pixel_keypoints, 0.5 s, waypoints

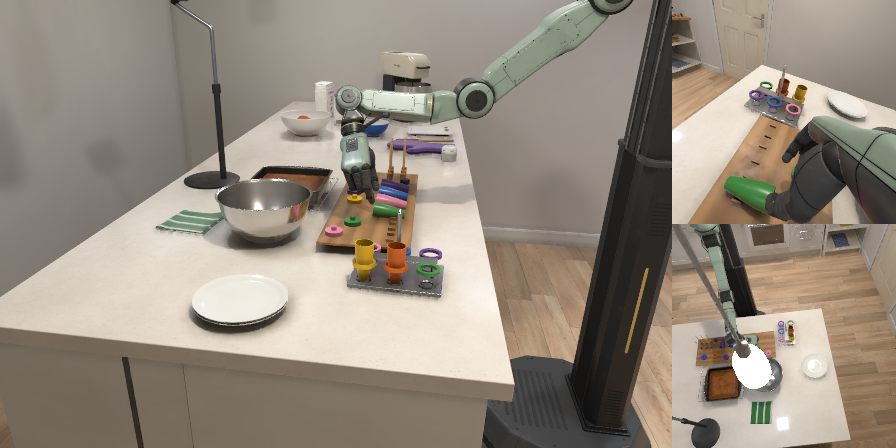R 103 -90 1463, 34 83 43, -22 52 -82, 33, tips 19 20 149, 20 92 150, 8 52 90, -13 48 80. Base. Camera 588, 0 -92 -38

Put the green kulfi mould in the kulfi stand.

R517395517534446511532456516t500500500i500500500m500500500r500500500 B500500500
